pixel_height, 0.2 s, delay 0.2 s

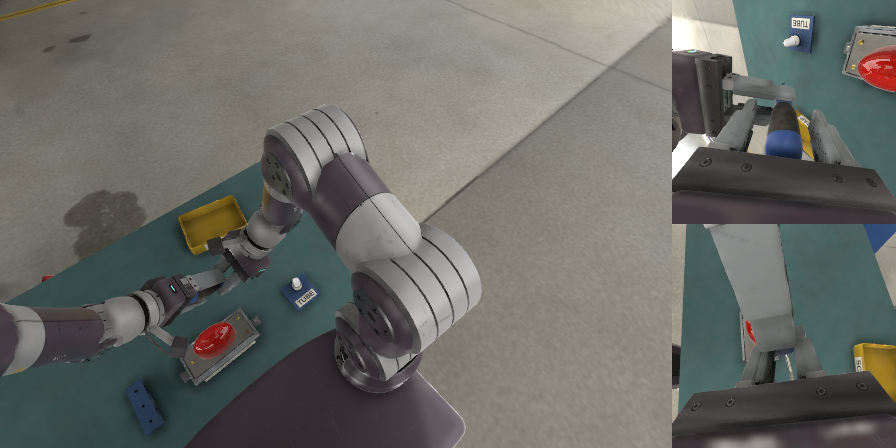R -244 640 301, -64 71 -29, -63 -28 72, 26. L -259 616 278, 40 68 61, -66 68 -32, 65. Base. Camera 864, 0 82 58, 100 0 0

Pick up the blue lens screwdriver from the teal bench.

R219281224500500500490 L206286248500500500445 B500500500
